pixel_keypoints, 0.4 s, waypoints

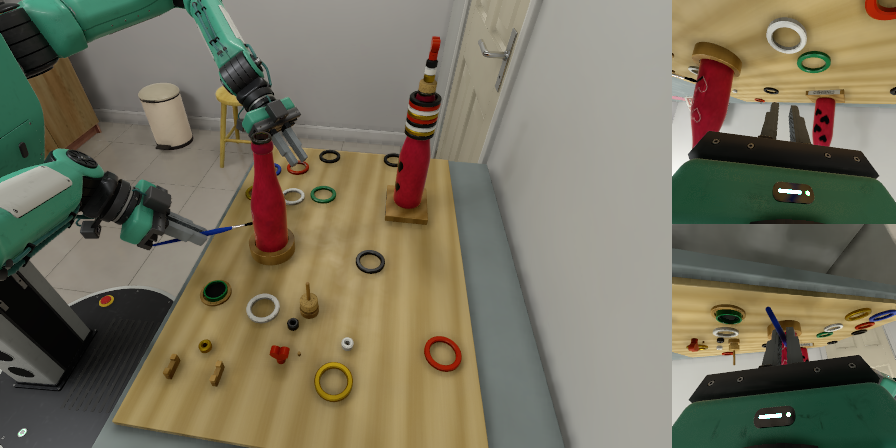R -249 20 656, 66 39 64, -28 -66 69, 8. L -82 -140 762, 55 83 2, 70 -48 52, 16. Base. Camera 542, 1 -73 -69

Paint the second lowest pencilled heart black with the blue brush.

R292467488361516493361504485 L429329500 B500500500
